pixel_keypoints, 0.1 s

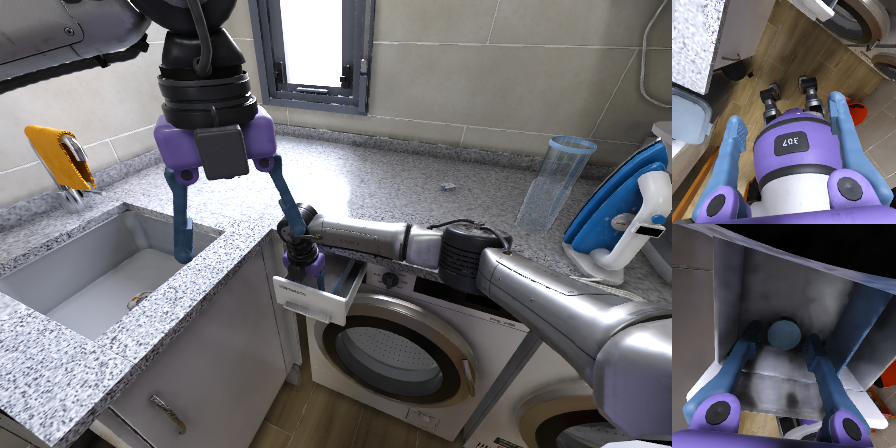R -70 163 699, 2 77 63, 92 22 -31, 52. L -98 10 297, 0 81 58, 92 -22 31, 100. Camera 1320, 0 -81 -58

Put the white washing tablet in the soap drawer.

R465524458458572465483585464 L378339498
